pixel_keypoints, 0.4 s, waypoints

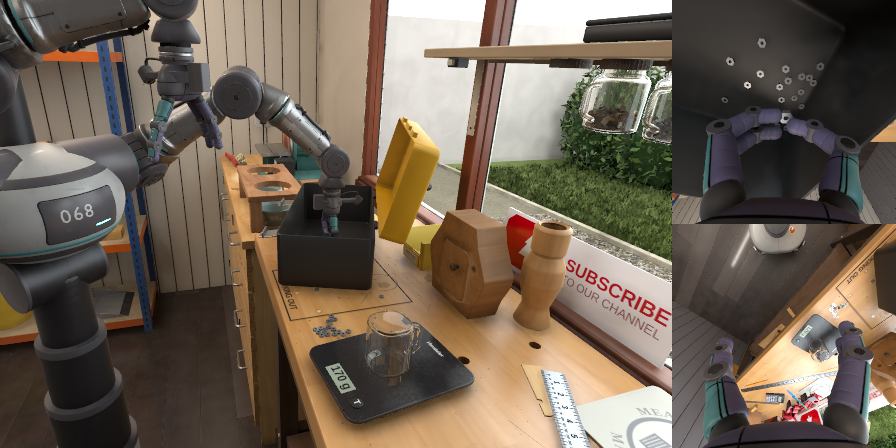R -186 -96 511, -3 93 37, 46 -31 83, 83, tips 0 -50 96, 8 49 97, -8 49 97. L -12 29 907, -3 93 37, 23 36 -90, 3, tips 0 8 84, 8 -7 85, -8 -6 84. Camera 462, 3 -93 -37

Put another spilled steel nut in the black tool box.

R340227500 L495436497495518494492510500t500504499i500497499m500494501
